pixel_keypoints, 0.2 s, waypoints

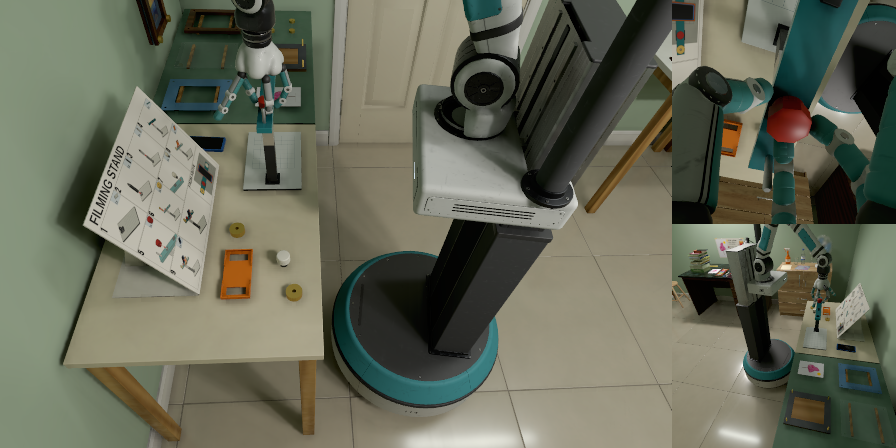R -168 -283 1005, -5 62 78, 84 45 -31, 39, tips 0 -27 147, 111 -36 131, 16 22 146, -16 22 147, -111 -36 131. Base. Camera 1647, 5 -62 -78

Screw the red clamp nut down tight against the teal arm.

R423246500419311499436323501t500504500i502499498m498498500r502497500l499500499 B500500500
